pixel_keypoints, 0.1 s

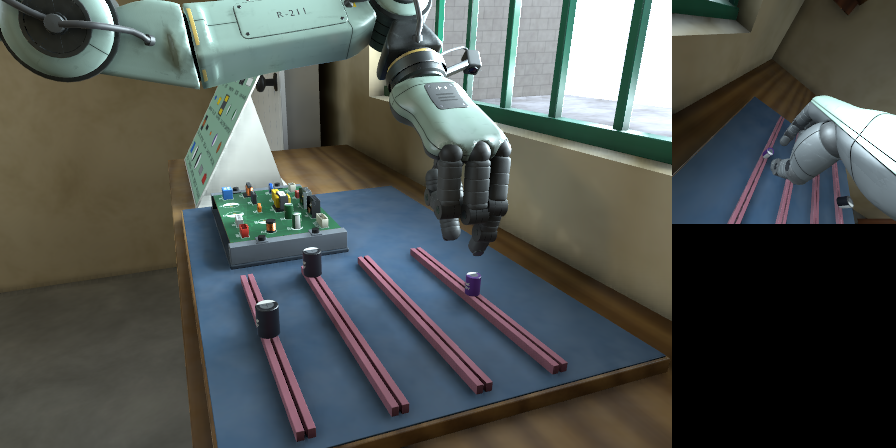R 137 8 534, 5 95 30, 33 26 -91, 14, tips 19 32 148, 20 80 150, 8 52 90, -13 49 80. Base. Camera 291, -2 -94 -35

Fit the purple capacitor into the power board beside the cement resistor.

R641361490627523495645540485t500500500i500500500m500500500r500500500 B500500500
